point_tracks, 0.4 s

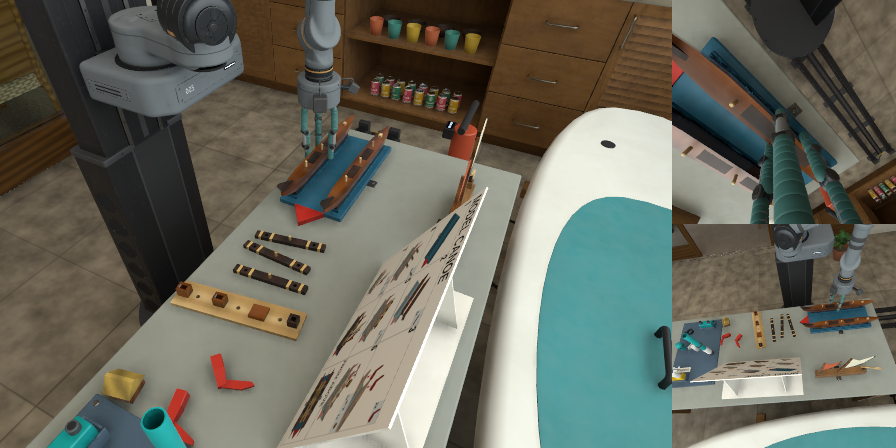R -44 -192 1123, -3 73 68, -90 -31 30, 50. Base. Camera 685, 2 -73 -68
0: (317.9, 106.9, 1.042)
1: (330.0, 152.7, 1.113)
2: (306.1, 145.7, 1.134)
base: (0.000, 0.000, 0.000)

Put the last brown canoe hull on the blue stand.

0: (318.0, 110.0, 1.047)
1: (328.5, 155.0, 1.120)
2: (307.8, 148.8, 1.138)
